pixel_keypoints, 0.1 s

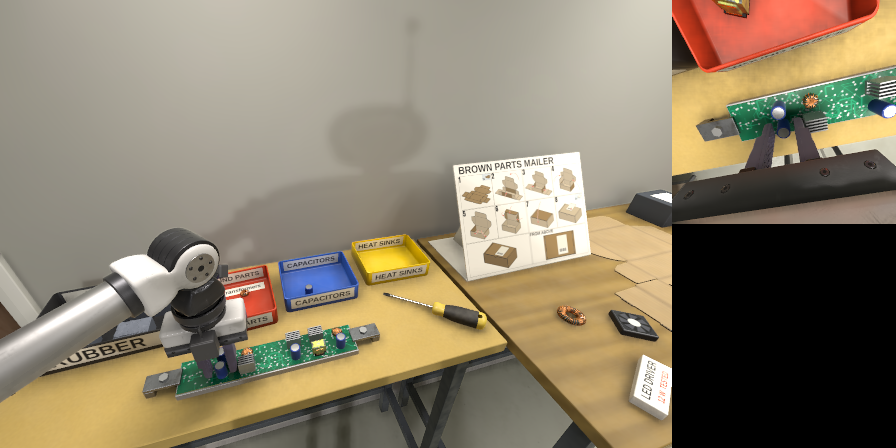R -192 235 488, 0 86 51, 96 -14 24, 28. Base. Camera 1339, 0 -86 -51

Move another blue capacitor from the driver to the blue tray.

R368636503378713510391708496
